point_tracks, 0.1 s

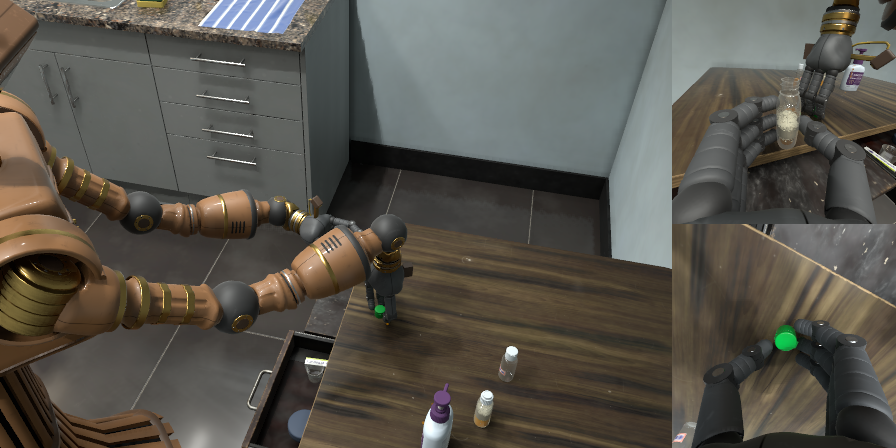R 108 192 1520, 1 74 67, -22 -65 73, 25, tips 0 -23 144, 23 20 146, 0 21 146, -23 21 146. L 43 59 1607, 80 39 -45, -60 53 -60, 19, tips 0 23 144, 23 -14 146, 0 -14 146, -23 -12 147. Camera 1931, -1 -74 -67
0: (385.3, 271.2, 1.440)
1: (386.1, 315.9, 1.504)
2: (380.6, 300.9, 1.537)
3: (0.000, -0.023, 0.144)
4: (0.023, 0.020, 0.146)
5: (0.000, 0.021, 0.146)
6: (-0.023, 0.021, 0.146)
10: (313.2, 227.8, 1.661)
11: (348.3, 252.5, 1.595)
12: (357.9, 243.3, 1.619)
13: (0.000, 0.023, 0.144)
14: (0.023, -0.014, 0.146)
15: (0.000, -0.014, 0.146)
16: (-0.023, -0.012, 0.147)

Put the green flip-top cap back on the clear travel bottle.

0: (385.4, 271.2, 1.440)
1: (385.7, 314.6, 1.507)
2: (381.2, 302.3, 1.534)
3: (0.000, -0.019, 0.144)
4: (0.023, 0.015, 0.146)
5: (0.000, 0.016, 0.146)
6: (-0.023, 0.017, 0.146)
10: (313.2, 227.8, 1.661)
11: (350.1, 250.8, 1.600)
12: (356.1, 245.0, 1.615)
13: (0.000, -0.006, 0.130)
14: (0.023, 0.004, 0.138)
15: (0.000, 0.004, 0.139)
16: (-0.023, 0.004, 0.140)
